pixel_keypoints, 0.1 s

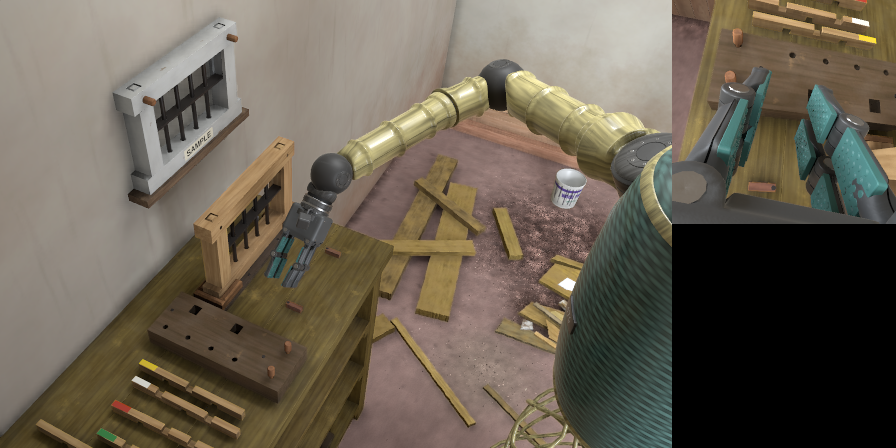R -109 104 1374, -43 90 6, -82 -42 38, 32. Base. Camera 1214, 4 -72 -69

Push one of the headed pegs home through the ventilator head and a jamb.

R479534497463620497443602497
